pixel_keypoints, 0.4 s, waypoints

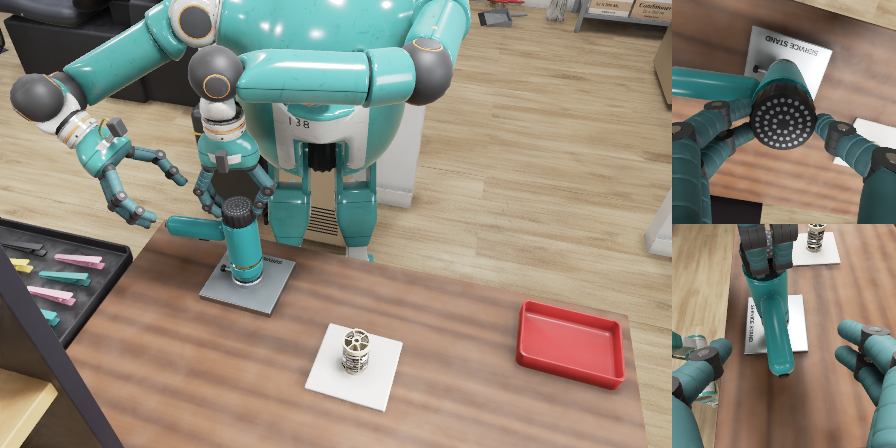R -287 -44 873, 72 63 28, -30 65 -70, 85, tips 0 -52 145, 12 51 147, -12 51 147. L -160 -29 860, -1 72 69, 100 7 -6, 45, tips 0 32 145, 12 -31 147, -12 -30 147. Base. Camera 763, 1 -73 -69

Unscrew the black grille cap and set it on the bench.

R266386501344430503308490499t500500500i500500500m500500500 L392381501423478494381464508t500506500i500494500m500494500
